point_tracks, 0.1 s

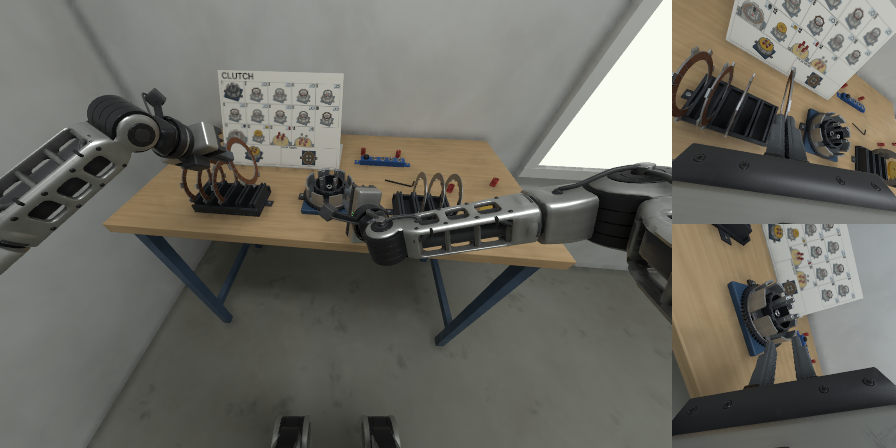R 31 -62 541, -24 -43 87, 10 -90 -42, 22. L -257 -159 526, 22 -7 97, 95 -21 -23, 2. Base. Head 0 47. Camera 1310, 0 -68 -73
0: (365.5, 217.9, 0.437)
1: (346.8, 205.7, 0.550)
2: (349.0, 189.0, 0.532)
10: (179.8, 141.0, 0.409)
11: (229.3, 154.1, 0.523)
12: (221.4, 156.8, 0.528)
base: (0.000, 0.000, 0.000)
head: (0.002, 0.820)

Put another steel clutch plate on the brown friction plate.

0: (379.1, 210.6, 0.422)
1: (356.6, 204.5, 0.538)
2: (362.9, 187.7, 0.527)
10: (194.7, 146.5, 0.416)
11: (243.4, 153.9, 0.526)
12: (237.4, 158.3, 0.533)
